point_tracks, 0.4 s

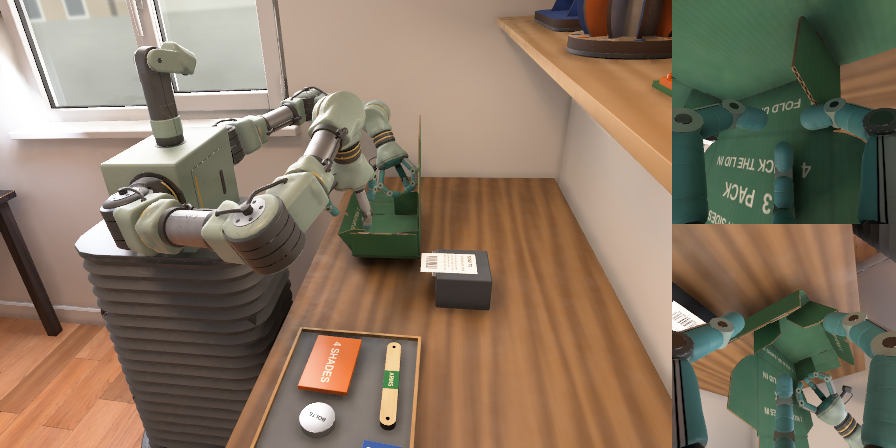R 45 -30 997, 17 68 71, -38 -62 69, 79, tips 0 -48 147, 41 24 146, -41 24 146. L 196 -85 1310, 36 93 -9, 38 -6 92, 32, tips 0 25 133, 21 -12 133, -20 -12 133. Base. Camera 622, -7 -89 -46
0: (347.7, 165.7, 0.912)
1: (366.1, 223.4, 0.963)
2: (347.1, 195.3, 1.031)
3: (0.000, -0.048, 0.147)
4: (0.041, 0.024, 0.146)
5: (-0.041, 0.024, 0.146)
10: (389.0, 153.4, 1.321)
11: (407.1, 192.6, 1.334)
12: (402.7, 192.6, 1.286)
13: (0.000, 0.025, 0.133)
14: (0.021, -0.012, 0.133)
15: (-0.020, -0.012, 0.133)
base: (0.000, 0.000, 0.000)

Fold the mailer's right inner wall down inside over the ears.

0: (340.9, 220.9, 0.900)
1: (362.1, 271.4, 0.964)
2: (342.1, 237.1, 1.025)
4: (0.042, 0.024, 0.146)
10: (389.6, 156.3, 1.325)
11: (407.3, 195.6, 1.341)
12: (402.6, 195.4, 1.287)
13: (0.000, 0.033, 0.137)
14: (0.021, -0.012, 0.132)
